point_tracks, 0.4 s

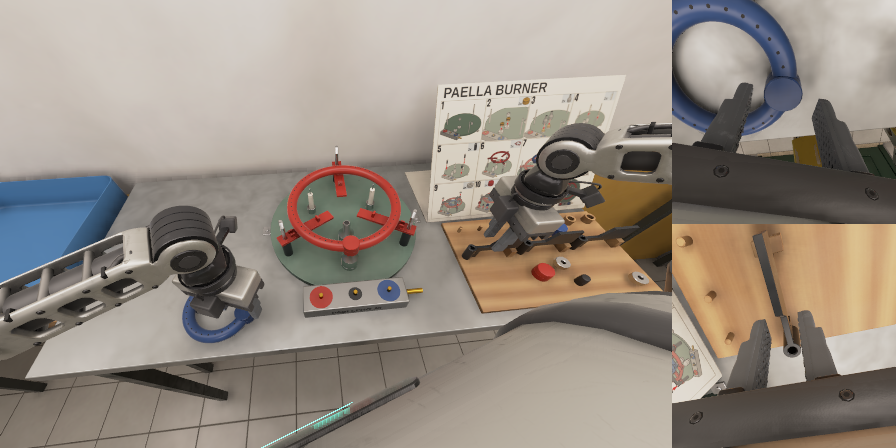R 323 30 511, 0 63 78, 10 78 -62, 24. L -171 148 451, 0 62 78, 97 19 -16, 51. Base. Head -22 52. Camera 1341, 0 -62 -78
0: (530.2, 196.1, 0.418)
1: (489.2, 229.4, 0.525)
2: (500.1, 247.2, 0.498)
10: (213.4, 274.6, 0.357)
11: (257.5, 310.6, 0.445)
12: (221.0, 301.0, 0.456)
base: (0.000, 0.000, 0.000)
head: (-0.383, 0.899)

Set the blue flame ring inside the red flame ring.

0: (530.2, 196.0, 0.418)
1: (489.1, 229.3, 0.525)
2: (500.1, 247.2, 0.498)
10: (220.7, 282.3, 0.379)
11: (260.8, 315.2, 0.467)
12: (225.8, 305.8, 0.478)
